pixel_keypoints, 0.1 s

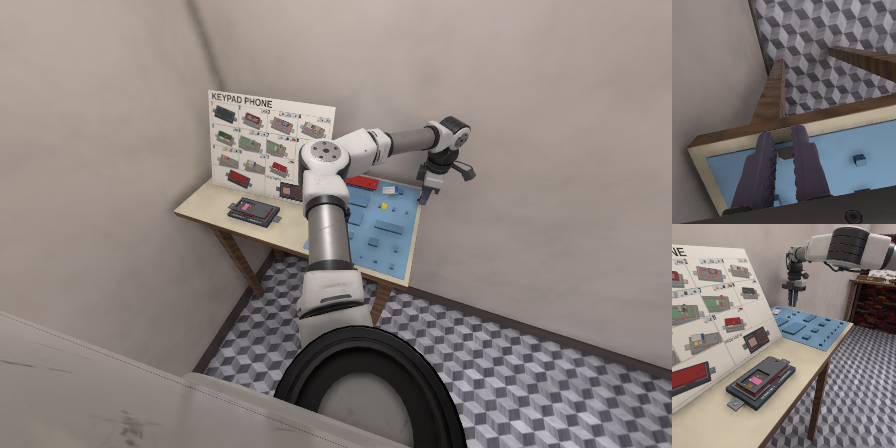R 285 -82 729, -1 64 77, -34 72 -60, 15. Camera 530, 0 -64 -77

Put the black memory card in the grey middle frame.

R594405462581449463580456470
